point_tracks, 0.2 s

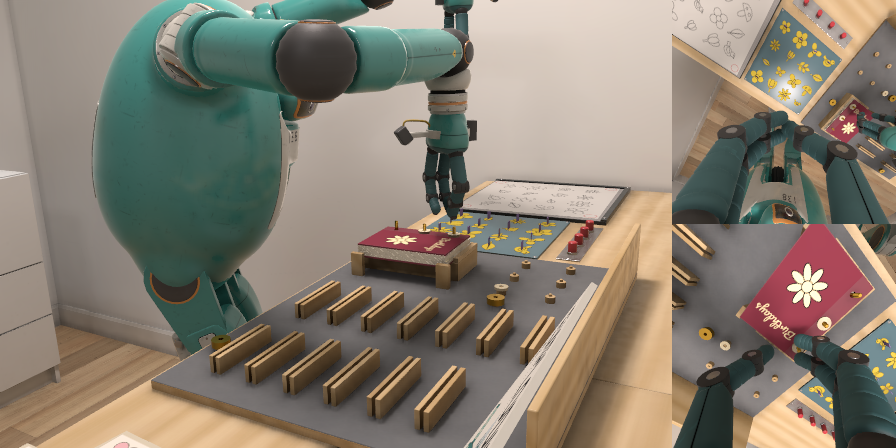R 176 -28 1040, 4 97 25, -25 -24 94, 21, tips 0 -20 145, 12 19 146, -12 19 147. L 231 -308 1244, 5 96 26, 1 26 -96, 0, tips 0 6 143, 12 -4 146, -12 -4 146. Base. Camera 375, -5 -96 -26
0: (446.6, 129.0, 1.010)
1: (451.8, 208.1, 1.021)
2: (441.2, 202.6, 1.060)
3: (0.000, -0.020, 0.145)
4: (0.012, 0.019, 0.146)
5: (-0.012, 0.019, 0.147)
10: (457.3, -7.7, 1.212)
11: (458.4, 59.7, 1.234)
12: (456.4, 59.4, 1.253)
13: (0.000, 0.006, 0.143)
14: (0.012, -0.004, 0.146)
15: (-0.012, -0.004, 0.146)
base: (0.000, 0.000, 0.000)

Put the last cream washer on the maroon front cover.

0: (469.4, 132.2, 0.966)
1: (475.0, 215.0, 0.975)
2: (462.3, 208.7, 1.016)
3: (0.000, -0.021, 0.145)
4: (0.012, 0.020, 0.147)
5: (-0.012, 0.020, 0.147)
10: (457.4, -7.7, 1.212)
11: (458.5, 59.7, 1.234)
12: (456.5, 59.4, 1.253)
13: (0.000, 0.006, 0.144)
